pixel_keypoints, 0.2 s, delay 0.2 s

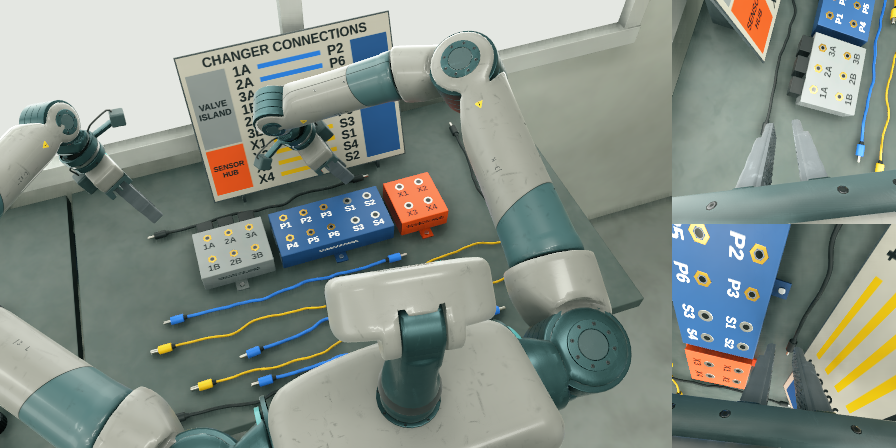R 14 -108 1320, 47 34 82, -46 -70 55, 24. L -353 -25 1221, 40 52 76, 61 47 -64, 24. Base. Camera 1053, -4 -60 -80

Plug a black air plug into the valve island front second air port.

R477383500 L318425539321502534318478532
